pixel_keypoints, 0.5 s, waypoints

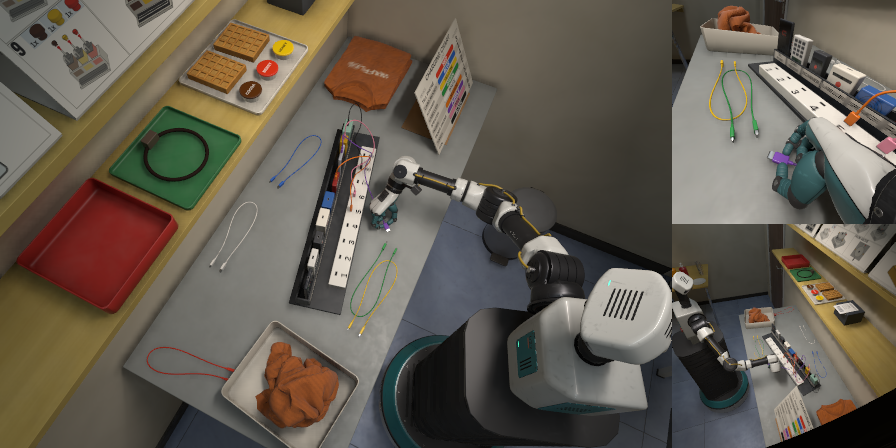R 173 9 1510, 17 77 61, -91 37 -20, 5, tips 18 33 106, 18 59 108, 6 45 63, -10 43 56, -22 42 51. Base. Camera 1352, 2 -45 -89

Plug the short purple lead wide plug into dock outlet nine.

R544459491550499491547501492t500503499i501496498m500499504r500499503l501499502 B500500500
